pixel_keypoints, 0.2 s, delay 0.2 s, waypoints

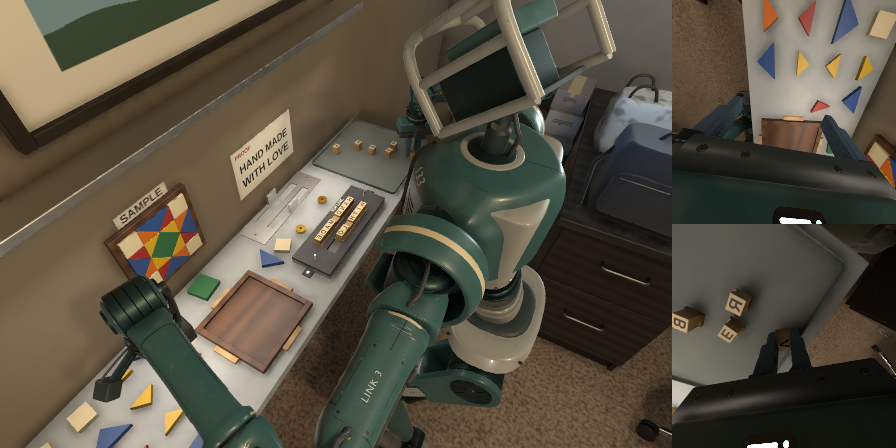R 240 -230 1265, 1 67 74, 98 -14 12, 17. L -251 243 649, 0 68 73, -77 -46 43, 110. Base. Camera 802, -1 -68 -73

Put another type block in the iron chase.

R578327469568379471577377471 L322669501323685501371760500 B499500500
